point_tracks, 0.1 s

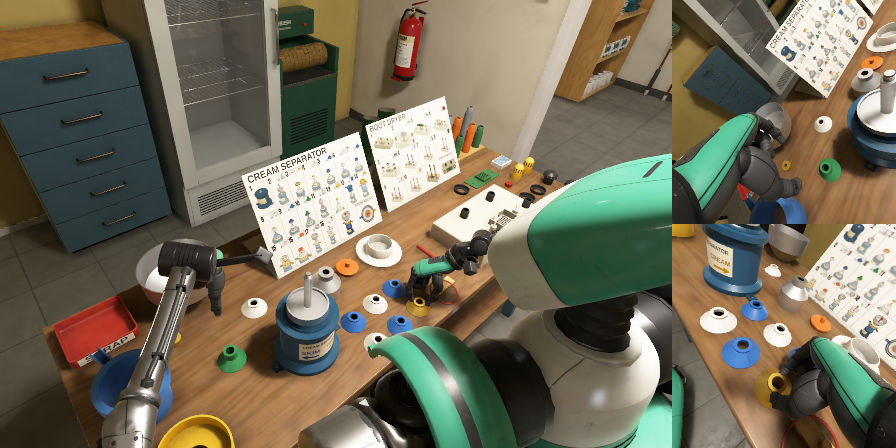R 220 198 1077, -14 90 42, -94 -25 21, 15, tips 15 25 124, 16 65 125, 7 44 67, -10 41 60, -21 40 55. L -224 133 768, -6 77 64, 23 64 -74, 36, tips 15 -11 125, 15 -82 125, 6 -43 74, -10 -40 66, -22 -39 60. Camera 1586, 6 -77 -64
0: (429.5, 259.0, 1.027)
1: (425.0, 300.0, 1.074)
2: (412.1, 296.2, 1.081)
3: (0.015, 0.025, 0.124)
4: (0.016, 0.065, 0.125)
5: (0.007, 0.044, 0.067)
6: (-0.010, 0.041, 0.060)
7: (-0.021, 0.040, 0.055)
10: (206.9, 247.1, 0.691)
11: (216.4, 305.2, 0.747)
12: (216.0, 282.4, 0.789)
13: (0.015, -0.011, 0.125)
14: (0.015, -0.082, 0.125)
15: (0.006, -0.043, 0.074)
16: (-0.010, -0.040, 0.066)
17: (-0.022, -0.039, 0.060)

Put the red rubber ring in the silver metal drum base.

0: (429.3, 259.0, 1.027)
1: (425.1, 300.0, 1.073)
2: (411.9, 296.1, 1.081)
3: (0.015, 0.024, 0.124)
4: (0.015, 0.066, 0.126)
6: (-0.011, 0.041, 0.060)
7: (-0.021, 0.040, 0.054)
10: (206.9, 247.1, 0.691)
11: (216.4, 305.3, 0.747)
12: (216.0, 282.3, 0.789)
13: (0.015, -0.011, 0.124)
17: (-0.021, -0.039, 0.060)
